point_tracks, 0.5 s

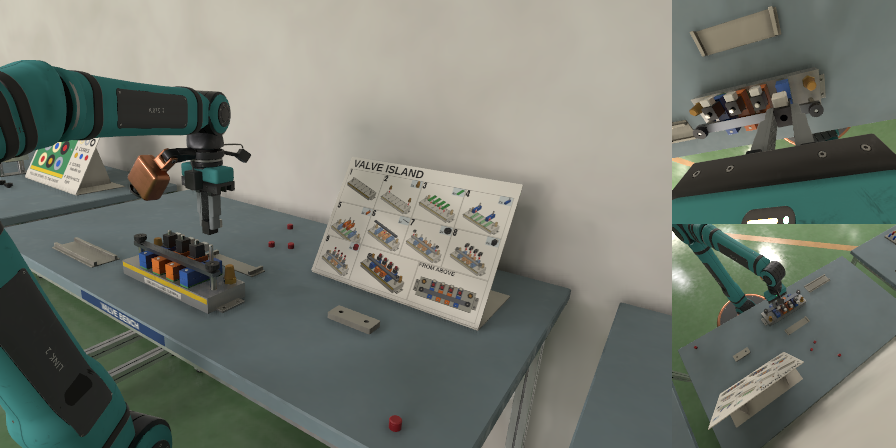R -265 -5 993, -4 95 31, 81 21 -55, 21. Camera 469, 4 -95 -31
0: (206.0, 164.2, 0.955)
1: (202.4, 218.7, 1.004)
2: (215.3, 222.7, 0.981)

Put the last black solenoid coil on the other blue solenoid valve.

0: (206.4, 175.0, 0.962)
1: (204.6, 229.2, 1.008)
2: (213.8, 232.2, 0.991)
